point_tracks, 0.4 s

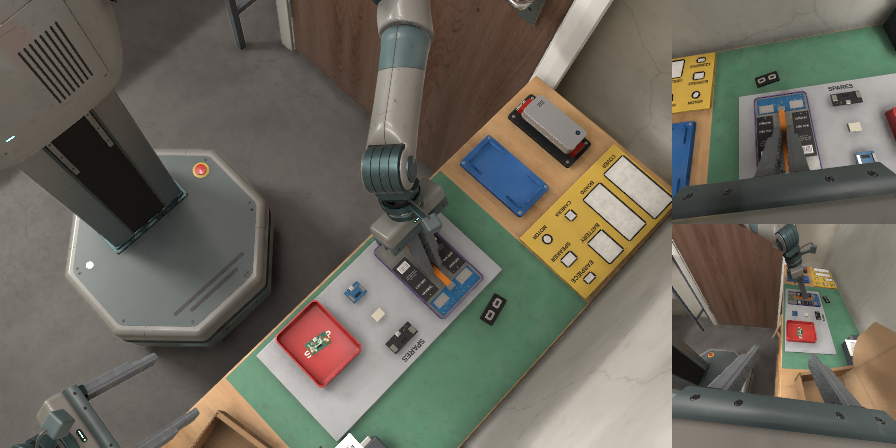R -243 240 949, 57 -26 78, 64 73 -22, 90. L 170 69 1178, 35 59 73, -71 68 -20, 11. Base. Camera 1179, 0 -29 -96
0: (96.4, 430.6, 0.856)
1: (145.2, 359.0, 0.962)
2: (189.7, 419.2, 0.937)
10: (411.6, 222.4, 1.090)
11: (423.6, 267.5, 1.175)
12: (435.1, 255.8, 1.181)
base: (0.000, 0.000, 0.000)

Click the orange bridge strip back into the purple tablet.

0: (96.4, 430.6, 0.856)
1: (145.2, 358.9, 0.962)
2: (189.7, 419.1, 0.937)
10: (411.3, 222.5, 1.092)
11: (425.2, 265.6, 1.177)
12: (432.8, 257.9, 1.182)
